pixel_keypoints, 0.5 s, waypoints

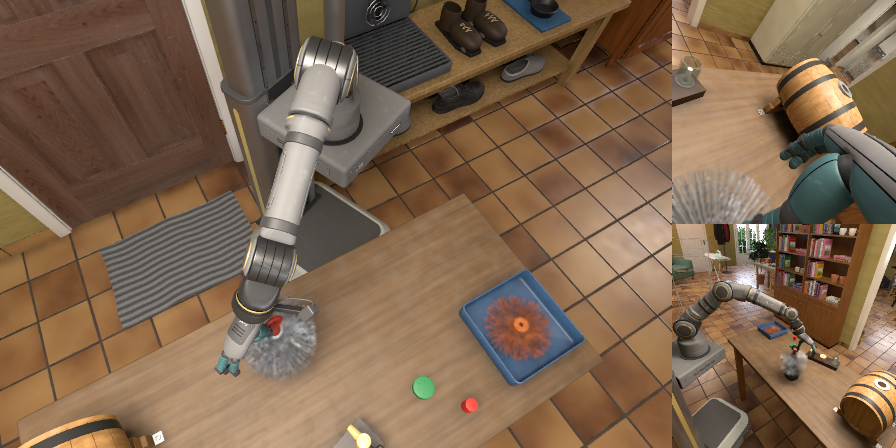R -146 218 734, 3 45 89, -64 69 -33, 68, tips 16 -1 105, 18 79 106, 3 80 105. Base. Camera 956, 0 -49 -87

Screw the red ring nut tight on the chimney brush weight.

R401643519430638518402700516t494502500i500500500m500500501 B500500500
